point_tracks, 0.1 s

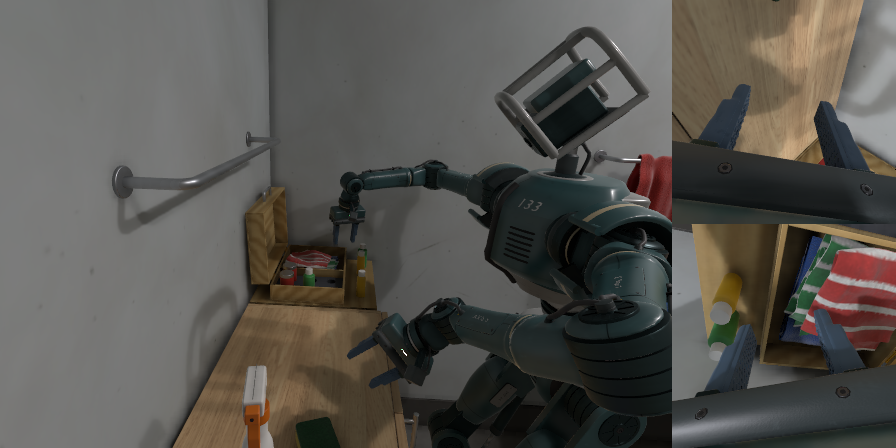R 28 53 1334, -11 87 47, -93 8 -36, 53. L 56 276 747, -69 55 47, -61 -79 4, 58. Base. Camera 585, 3 -95 -30
0: (347.3, 207.1, 1.277)
1: (352.8, 237.3, 1.347)
2: (333.3, 239.3, 1.321)
10: (412.6, 341.0, 0.690)
11: (351.5, 349.9, 0.749)
12: (376.3, 382.8, 0.745)
base: (0.000, 0.000, 0.000)

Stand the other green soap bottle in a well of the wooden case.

0: (352.1, 205.6, 1.299)
1: (357.3, 235.4, 1.368)
2: (338.2, 237.3, 1.342)
10: (412.7, 340.9, 0.690)
11: (351.6, 349.8, 0.749)
12: (376.4, 382.8, 0.745)
